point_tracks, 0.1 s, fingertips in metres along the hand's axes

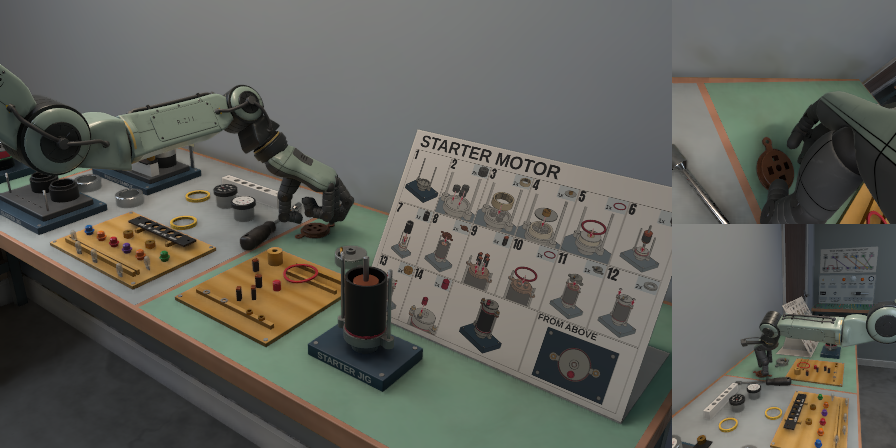R -40 1 1321, 3 91 42, 100 1 -10, 28, tips 22 24 129, 22 89 130, 8 53 90, -13 49 80. Base. Camera 580, -1 -91 -42
0: (311.4, 164.0, 1.270)
1: (301.5, 223.5, 1.323)
2: (326.7, 223.8, 1.319)
3 thumb: (0.022, 0.024, 0.129)
4 index: (0.022, 0.089, 0.130)
5 middle: (0.008, 0.053, 0.090)
6 ring: (-0.013, 0.049, 0.080)
base: (0.000, 0.000, 0.000)

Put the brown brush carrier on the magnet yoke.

0: (311.4, 170.2, 1.276)
1: (301.7, 229.2, 1.329)
2: (327.0, 229.5, 1.324)
3 thumb: (0.022, 0.024, 0.128)
5 middle: (0.007, 0.053, 0.090)
6 ring: (-0.013, 0.049, 0.079)
base: (0.000, 0.000, -0.001)
